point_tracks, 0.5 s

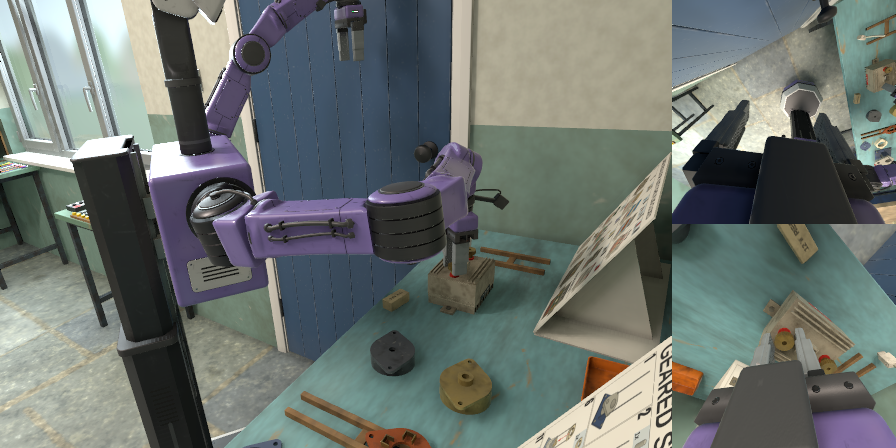R 246 84 932, 8 92 38, -21 -35 91, 32. L 42 -460 1234, 8 92 38, 34 33 -88, 94. Base. Camera 543, -8 -92 -37
0: (455.0, 209.3, 0.887)
1: (459.6, 269.1, 0.908)
2: (448.3, 258.1, 0.956)
10: (347.1, 6.9, 1.189)
11: (358.2, 55.1, 1.184)
12: (342.9, 55.2, 1.284)
base: (0.000, 0.000, 0.000)

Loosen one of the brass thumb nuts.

0: (455.2, 209.4, 0.887)
1: (444.5, 267.3, 0.921)
2: (463.4, 259.9, 0.943)
10: (347.0, 6.8, 1.189)
11: (358.2, 55.1, 1.184)
12: (342.8, 55.1, 1.284)
